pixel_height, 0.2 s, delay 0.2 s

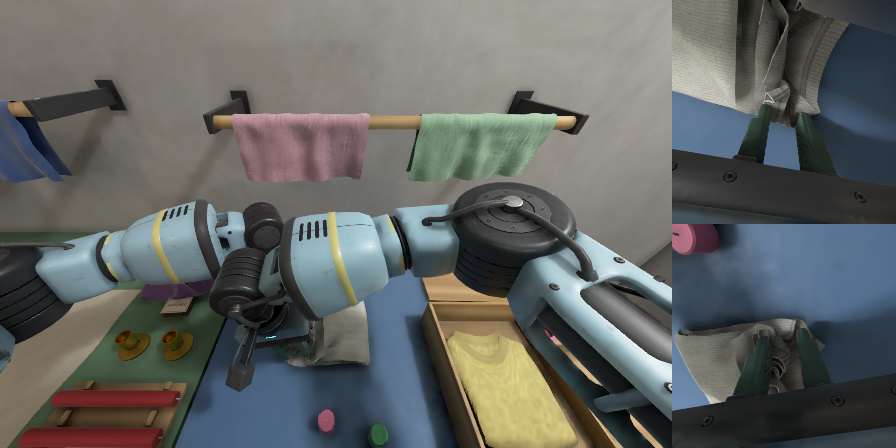R -76 448 187, 22 98 0, -97 22 -4, 26. L -81 449 310, 22 97 1, -97 22 -5, 26. Base. Head 0 38. Camera 481, 0 61 79, 100 0 0

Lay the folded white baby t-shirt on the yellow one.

R285347044500500519500 L293291043500500519500 E500500
